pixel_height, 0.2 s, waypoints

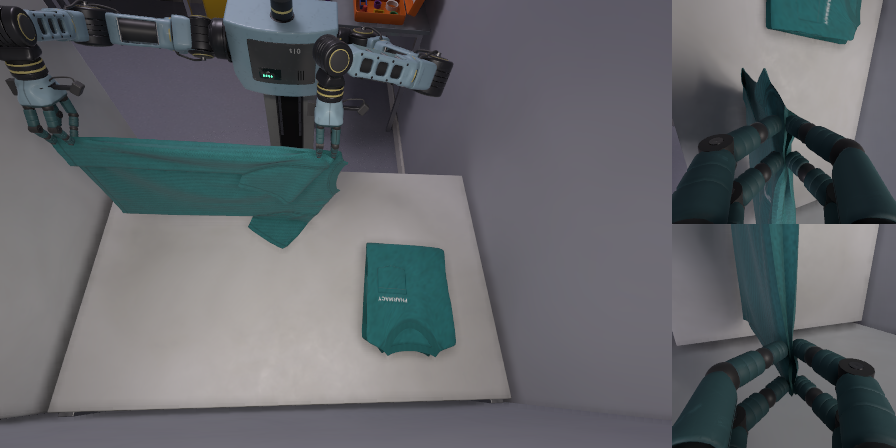R -574 646 511, 1 93 -36, 1 -36 -93, 1, tips 18 -4 130, 19 13 133, -19 15 131, -19 -3 130. L 35 659 521, 1 93 -36, 1 -36 -93, 0, tips 19 7 132, 19 -9 132, -19 -7 132, -19 9 132. Base. Camera 1056, 8 90 43, 100 -9 0

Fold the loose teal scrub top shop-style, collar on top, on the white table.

R063134411500500500499t500527481i500456467m500459471r500536469 L326149397500500500499t500469479i500542467m500541467r500458466 B500500500
